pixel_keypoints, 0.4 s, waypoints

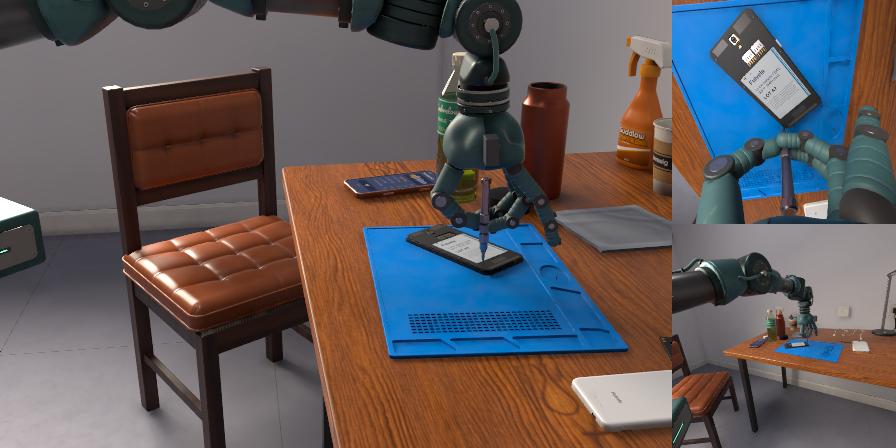R 180 3 918, 7 93 37, 100 -5 -5, 0, tips 0 -11 130, 35 89 140, 12 0 127, -12 11 132, -35 78 145. Camera 404, -1 -93 -37

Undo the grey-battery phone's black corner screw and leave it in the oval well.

R645363497634508493651501504t500511493i500500500m500497498r500481486l500500500
